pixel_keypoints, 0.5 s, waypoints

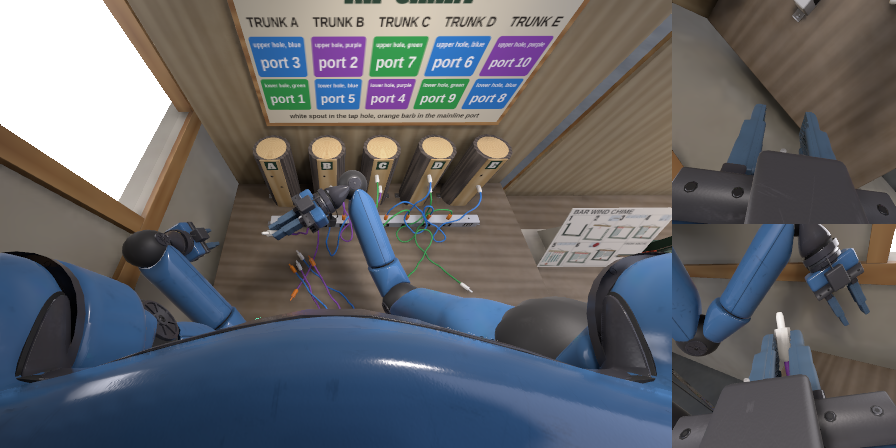R -148 18 564, -85 52 -6, -50 -77 40, 14. L -381 45 677, -1 -2 100, 53 85 2, 36. Base. Head 0 62. Camera 1738, 0 -47 -88

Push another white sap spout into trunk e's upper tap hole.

R481433339431474303428464296 L346527500 B500500500
